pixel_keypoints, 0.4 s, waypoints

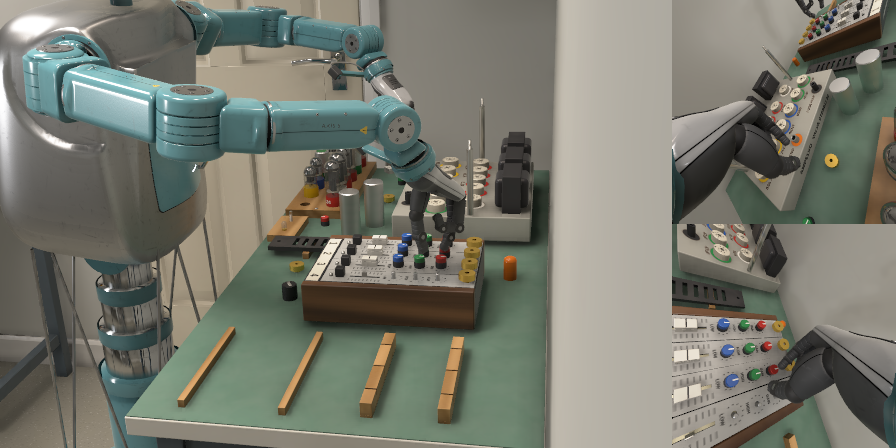R 152 30 1375, -6 95 30, 89 -8 45, 12, tips 15 28 124, 15 66 125, 6 43 74. L 127 -176 1870, 6 93 36, -67 -23 71, 12, tips 15 -28 124, 15 -66 125, 7 -44 74. Base. Camera 643, -6 -93 -36

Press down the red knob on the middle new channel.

R605422502585535500604533502t500501500i500500500m500500500 L557290500553372501565376499t500500500i500500500m500500500 B500499500
